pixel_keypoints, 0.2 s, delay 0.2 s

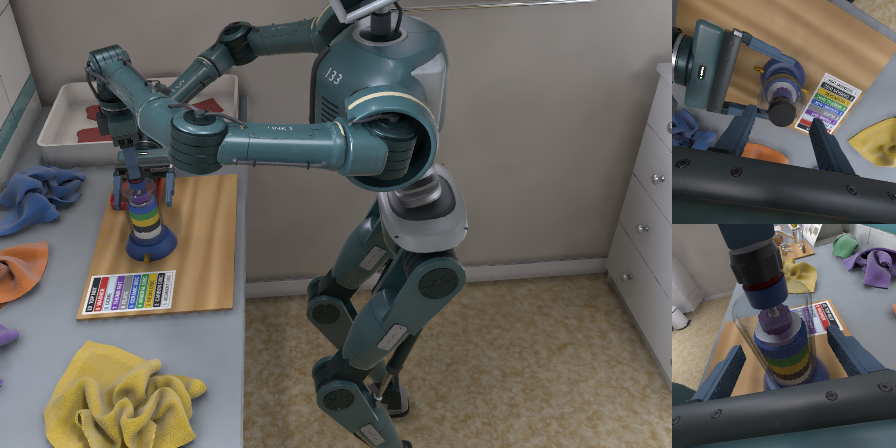R -400 -47 1497, 9 85 -52, -100 7 -6, 94. L -399 -121 1414, 2 78 62, 29 59 -75, 62. Base. Camera 1003, -2 -78 -62

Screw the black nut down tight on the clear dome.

R311358518335421519281427519 L295315464310416465307382467
